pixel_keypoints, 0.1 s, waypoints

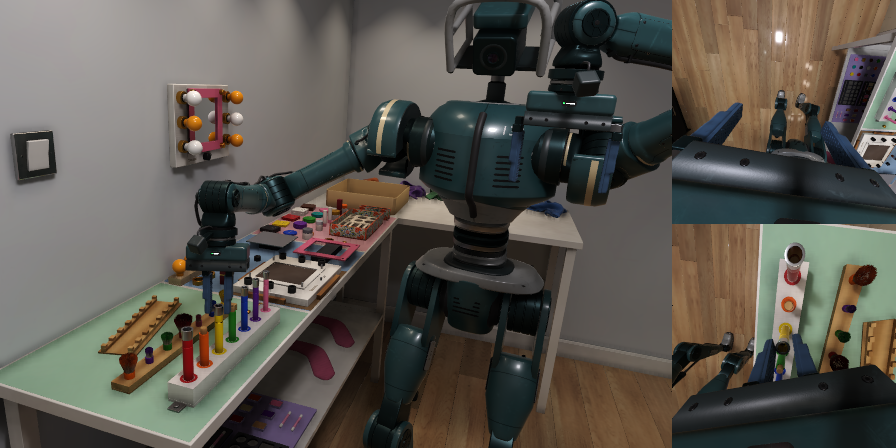R -225 157 950, -4 99 12, -100 -3 -3, 25. L 322 -66 726, -5 96 27, -88 -18 44, 110. Base. Camera 556, 5 -96 -27

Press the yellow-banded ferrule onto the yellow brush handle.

R382517492394611495370610495 L733304500 B501500500
